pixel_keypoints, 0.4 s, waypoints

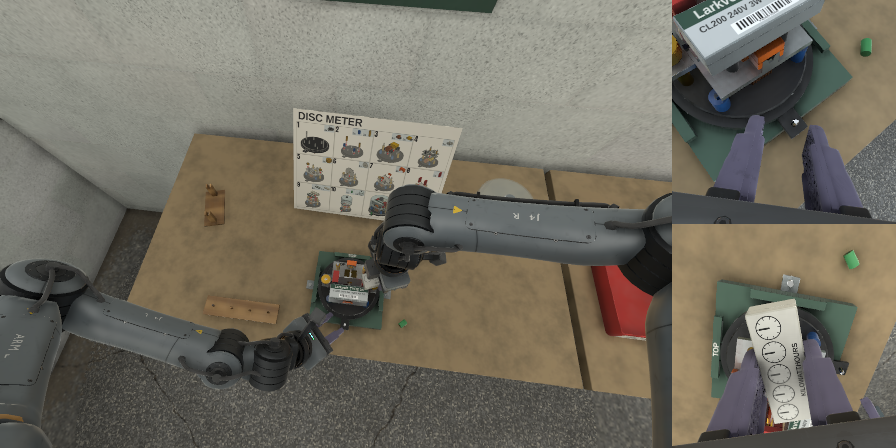R 105 120 680, 0 41 91, 24 89 -40, 31. L -10 242 712, 51 -3 86, 60 73 -33, 32. Base. Head 7 66. Camera 837, 0 -41 -91

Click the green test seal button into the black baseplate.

R520530546517544536515569542 L504698563542673531529647531
